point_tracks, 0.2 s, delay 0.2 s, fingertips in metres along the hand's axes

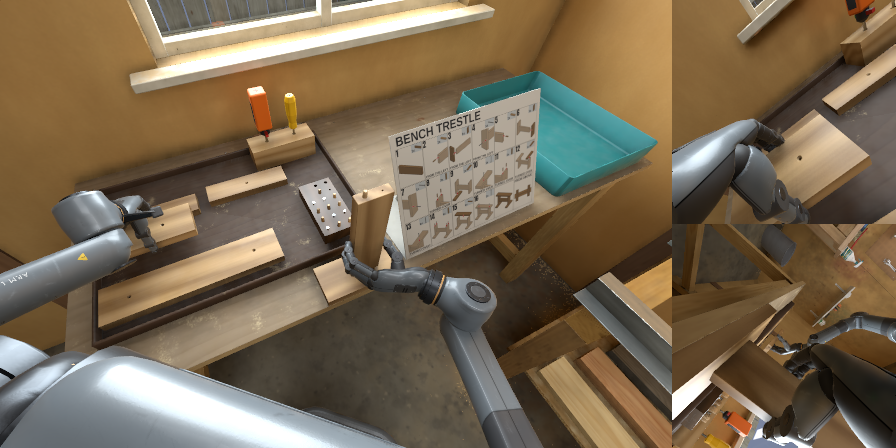R 64 49 644, -43 -73 53, -90 35 -25, 63, tips 17 8 124, 27 87 125, 6 88 124, -16 88 121. L -431 15 712, -1 57 82, 43 74 -51, 85, tips 17 2 124, 28 -100 125, 6 -98 125, -17 -98 121. Base. Camera 1498, 0 -60 -80
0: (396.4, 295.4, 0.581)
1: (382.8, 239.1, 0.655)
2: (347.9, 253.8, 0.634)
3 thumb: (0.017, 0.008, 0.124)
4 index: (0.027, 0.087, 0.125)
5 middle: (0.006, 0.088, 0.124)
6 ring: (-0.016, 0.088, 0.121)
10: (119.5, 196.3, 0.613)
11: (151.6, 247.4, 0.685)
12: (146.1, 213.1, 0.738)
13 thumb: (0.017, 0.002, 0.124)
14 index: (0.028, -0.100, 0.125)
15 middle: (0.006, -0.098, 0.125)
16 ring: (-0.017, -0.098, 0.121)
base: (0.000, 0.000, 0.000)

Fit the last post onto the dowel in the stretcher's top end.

0: (396.3, 296.0, 0.584)
1: (379.7, 241.3, 0.657)
2: (351.2, 253.4, 0.639)
3 thumb: (0.024, 0.056, 0.111)
4 index: (0.028, 0.060, 0.122)
5 middle: (0.004, 0.070, 0.121)
6 ring: (-0.021, 0.081, 0.121)
10: (144.7, 163.8, 0.593)
11: (174.3, 217.5, 0.668)
12: (168.4, 188.9, 0.714)
13 thumb: (0.021, -0.048, 0.118)
14 index: (0.027, -0.074, 0.128)
15 middle: (0.006, -0.081, 0.124)
16 ring: (-0.017, -0.089, 0.122)
